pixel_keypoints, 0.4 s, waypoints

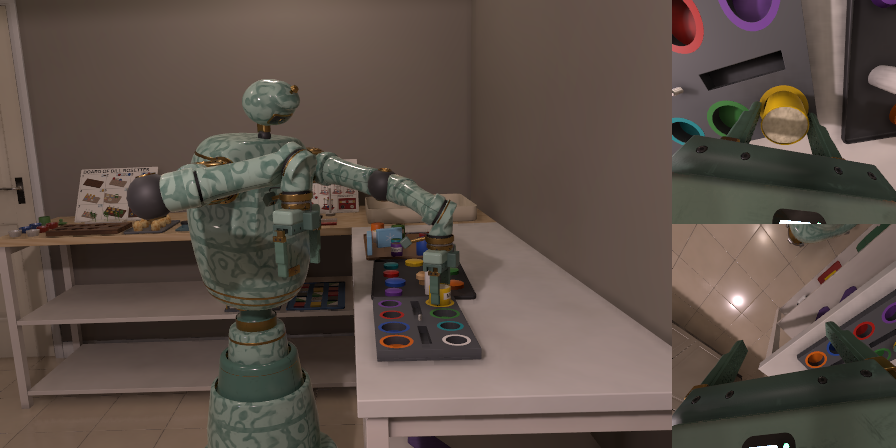R -76 84 1183, 4 98 18, 50 -18 85, 110. L 260 176 1399, 5 98 19, 50 -19 84, 62. Base. Camera 490, -4 -98 -19

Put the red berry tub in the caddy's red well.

R460474500 L603517497608581497597595496 B500500500
